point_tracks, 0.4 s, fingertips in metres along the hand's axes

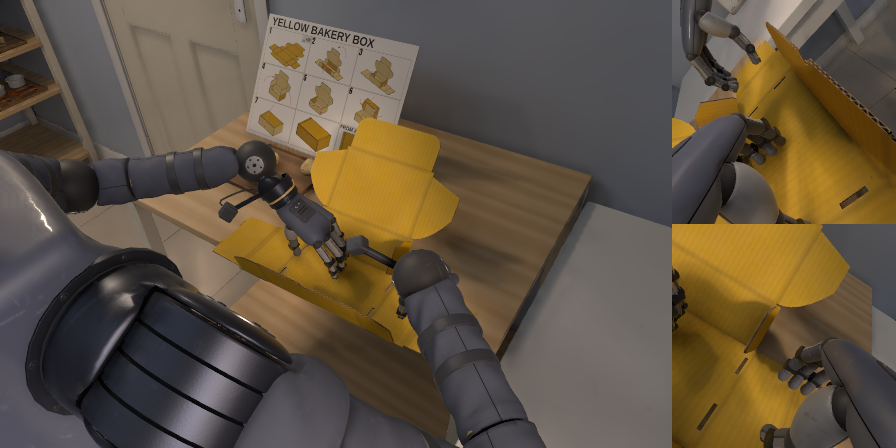R 126 128 877, -12 66 74, 50 -60 62, 48, tips 15 17 124, 21 81 126, 4 79 125, -12 79 122, -27 81 109. L -40 70 989, 13 67 73, -80 -36 48, 80, tips 13 0 124, 21 -97 125, 4 -93 125, -12 -89 121, -28 -91 109. Base. Camera 1500, -5 -75 -66
0: (427.2, 254.9, 0.788)
1: (400.8, 313.0, 0.856)
2: (417.5, 285.2, 0.898)
3 thumb: (0.015, 0.017, 0.124)
4 index: (0.021, 0.081, 0.126)
5 middle: (0.004, 0.079, 0.125)
6 ring: (-0.012, 0.079, 0.122)
7 little: (-0.027, 0.081, 0.109)
10: (302.9, 216.8, 0.902)
11: (294.1, 249.6, 1.013)
12: (334.9, 270.4, 0.965)
13 thumb: (0.013, 0.000, 0.124)
14 index: (0.021, -0.097, 0.125)
15 middle: (0.004, -0.093, 0.125)
16 ring: (-0.012, -0.089, 0.121)
17 little: (-0.028, -0.091, 0.109)
base: (0.000, 0.000, 0.000)

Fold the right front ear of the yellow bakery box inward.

0: (420.8, 307.7, 0.732)
1: (401.3, 363.0, 0.807)
2: (418.7, 328.0, 0.845)
3 thumb: (0.015, 0.015, 0.124)
4 index: (0.021, 0.078, 0.126)
5 middle: (0.004, 0.078, 0.125)
6 ring: (-0.013, 0.079, 0.122)
10: (303.2, 222.4, 0.912)
11: (293.7, 254.1, 1.023)
12: (333.6, 275.1, 0.976)
13 thumb: (0.015, 0.000, 0.124)
14 index: (0.021, -0.093, 0.125)
17 little: (-0.027, -0.091, 0.109)
